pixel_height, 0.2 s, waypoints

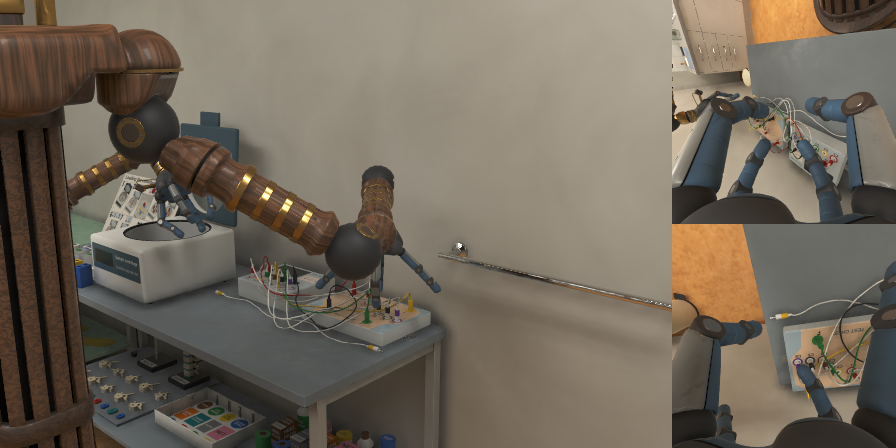R 97 604 1717, 0 100 0, 12 0 99, 77, tips 0 -55 179, 146 0 157, 0 42 173, -146 0 158. L -400 478 1975, 52 70 -49, -85 50 -17, 76, tips 0 53 179, 42 0 179, 0 -42 179, -44 0 179. Base. Camera 755, 0 24 97, 100 1 0

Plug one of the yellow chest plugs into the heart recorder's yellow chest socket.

R378295146499531500479t500513494i499500500m500489489r500500500 L195221277500500500479t500487500i492500500m500508500r509500500 B500500500
